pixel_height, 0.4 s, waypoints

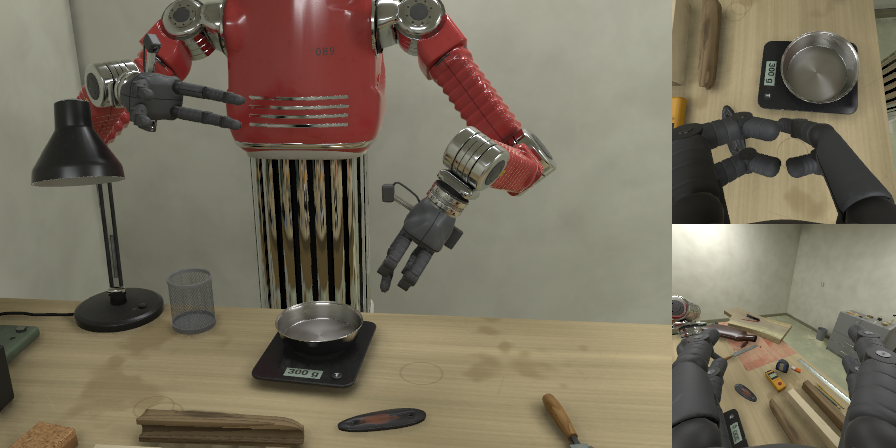R -210 183 1018, 67 7 -74, -72 -19 -67, 126, tips 18 -74 147, 18 74 147, -18 74 147, -18 -74 147. L 64 466 1029, -55 83 1, 17 10 98, 0, tips 1 0 147, 18 -11 108, -18 -11 108, -18 11 108. Camera 624, -1 33 94, 100 3 0

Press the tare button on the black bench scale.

R191109441500500500500 L394276167501500500500t500500500i500500500m500500500r500500500
